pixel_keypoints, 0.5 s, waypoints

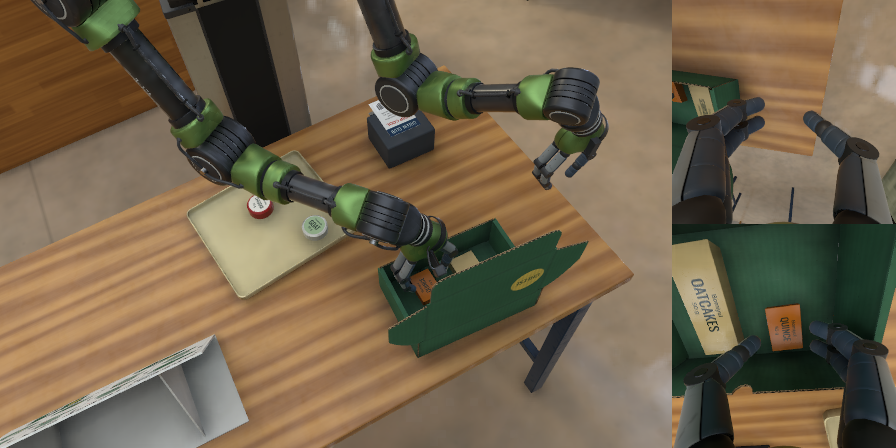R 176 100 1201, 15 62 77, -91 39 -13, 54, tips 0 -35 145, 12 36 147, -12 37 146. L 433 -95 1194, -6 58 81, 92 -28 27, 42, tips 0 31 146, 12 -29 147, -12 -29 147. Base. Camera 1141, -10 -53 -84

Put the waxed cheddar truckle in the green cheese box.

R541465486564510491527538484t500494500i500504499m500503500 L743361500731420499707431501i500501500m500500500 B500500500
